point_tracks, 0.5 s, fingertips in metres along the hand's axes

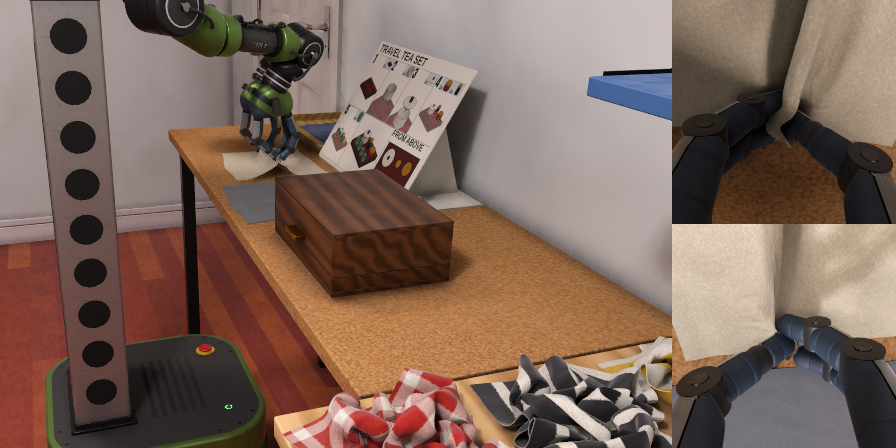R -129 -150 1624, 4 89 45, 93 -20 30, 0, tips 0 -1 143, 12 4 148, -12 13 142. L -178 -183 1795, 0 96 29, -93 10 -34, 0, tips 0 4 144, 12 -4 147, -12 -10 143. Base. Camera 1263, 3 -94 -35
0: (270.0, 98.9, 1.570)
1: (270.1, 153.8, 1.621)
2: (279.1, 152.2, 1.627)
3 thumb: (0.000, -0.001, 0.143)
4 index: (0.012, 0.004, 0.148)
5 middle: (-0.012, 0.013, 0.142)
10: (258.5, 94.6, 1.760)
11: (255.8, 145.9, 1.792)
12: (264.0, 145.3, 1.798)
13 thumb: (0.000, 0.004, 0.144)
14 index: (0.012, -0.004, 0.147)
15 middle: (-0.012, -0.010, 0.143)
base: (0.000, 0.000, 0.000)

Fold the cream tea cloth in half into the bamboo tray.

0: (268.0, 92.6, 1.564)
1: (271.1, 147.6, 1.617)
2: (280.0, 145.5, 1.623)
3 thumb: (0.000, 0.018, 0.130)
4 index: (0.012, -0.021, 0.134)
5 middle: (-0.012, 0.007, 0.140)
10: (252.3, 87.3, 1.749)
11: (255.5, 138.9, 1.785)
12: (263.7, 137.4, 1.791)
13 thumb: (0.000, -0.021, 0.128)
14 index: (0.012, 0.021, 0.134)
15 middle: (-0.012, 0.000, 0.138)
